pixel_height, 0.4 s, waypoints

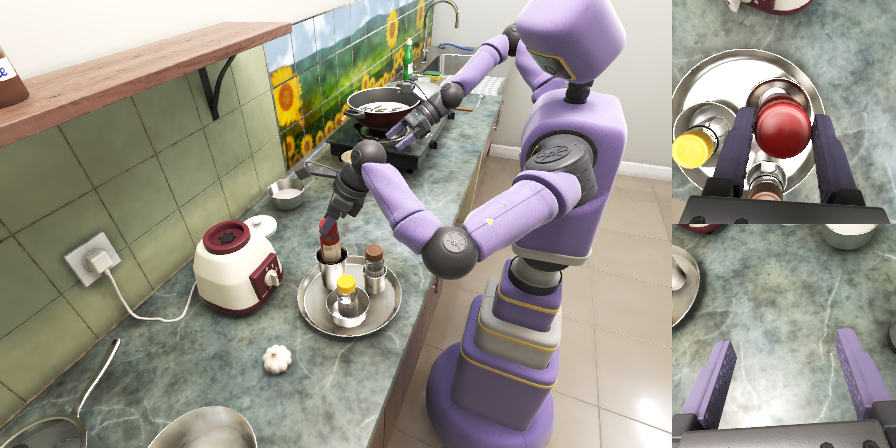R 131 429 902, -82 54 -20, -23 1 97, 68. L -51 461 597, -49 86 9, 19 0 98, 38. Camera 654, -4 62 79, 100 7 0

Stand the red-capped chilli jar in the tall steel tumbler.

R394139224 L330243128500500500494
